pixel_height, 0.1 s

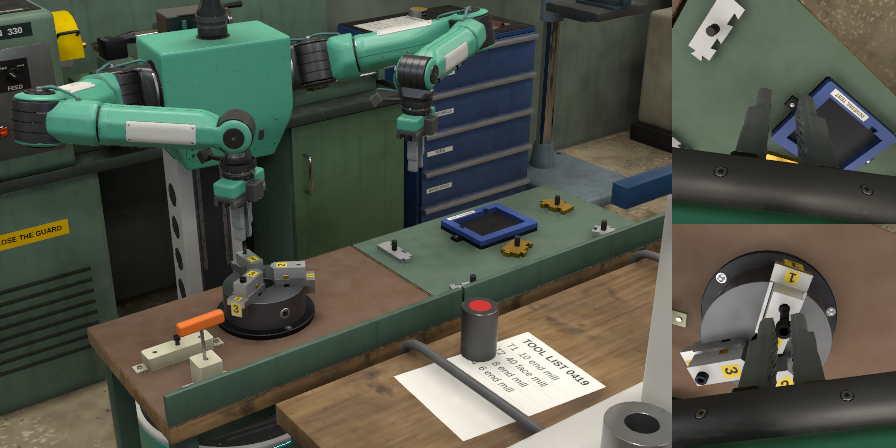R -202 784 1683, 0 100 0, 47 0 88, 12. L 157 754 1957, 0 100 1, 45 0 89, 20. Camera 937, -1 42 91, 100 3 0

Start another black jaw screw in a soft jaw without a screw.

R242236144500500500497 L414163183500500500500
